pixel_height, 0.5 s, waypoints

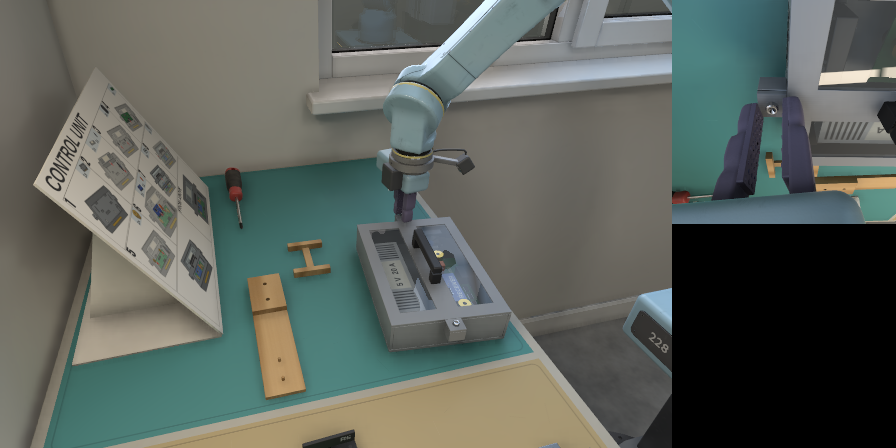R 120 426 657, 0 100 0, 39 0 -92, 16. Base. Camera 495, 0 57 82, 100 -1 0

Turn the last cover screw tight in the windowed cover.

R407210068500376500500 B500500500
